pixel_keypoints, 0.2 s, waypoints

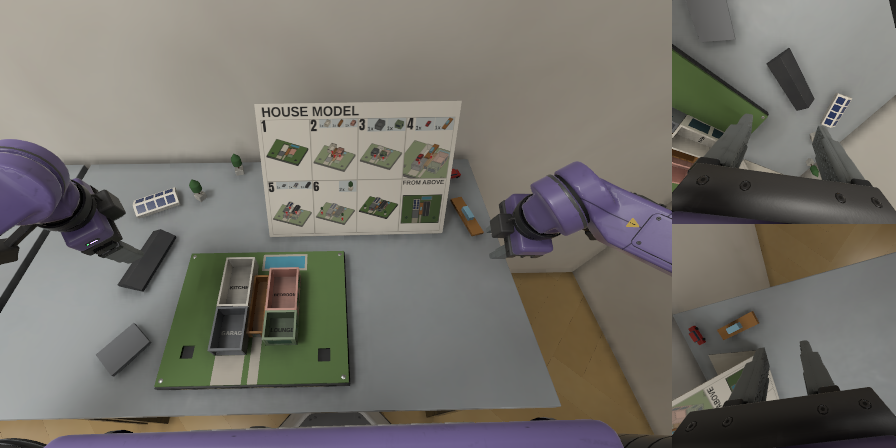R 309 34 591, 5 32 95, -3 95 -32, 40. L -373 20 537, -10 32 94, -56 -80 21, 76. Base. Head -1 55. Camera 1435, 0 -57 -82

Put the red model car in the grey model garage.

R694495500657503500662548500 L238479499 B506500555
